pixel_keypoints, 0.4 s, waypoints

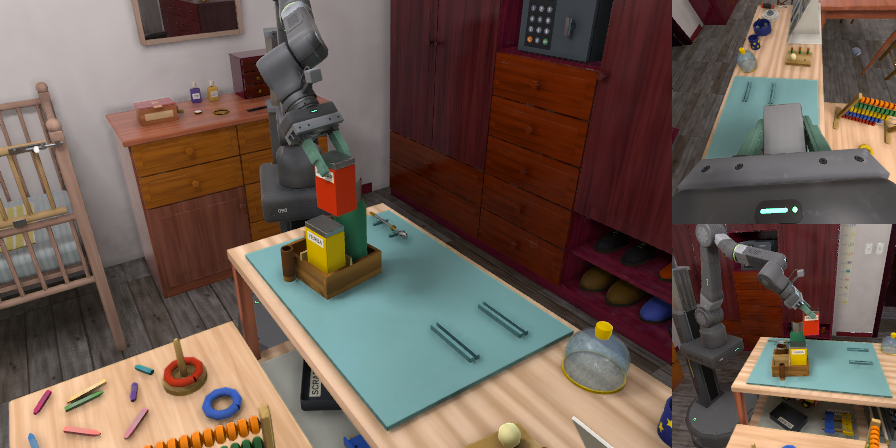R 0 -112 995, 48 86 -17, -77 33 -55, 51. Camera 1468, -4 -88 -47

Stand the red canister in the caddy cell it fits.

R439330583478395583453408591
